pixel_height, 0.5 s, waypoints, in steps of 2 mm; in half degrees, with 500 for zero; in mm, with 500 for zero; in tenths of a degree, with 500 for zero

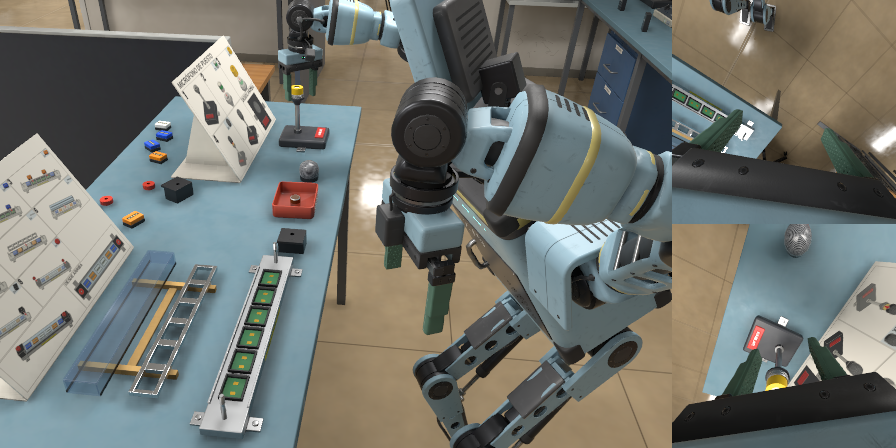R -89 567 1524, -2 100 1, -84 -1 -54, 65. L 95 430 523, 0 100 0, 28 0 -96, 110. Base. Camera 1604, 1 55 84, 100 -1 0

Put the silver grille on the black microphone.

R305129488499517499508 L411288587
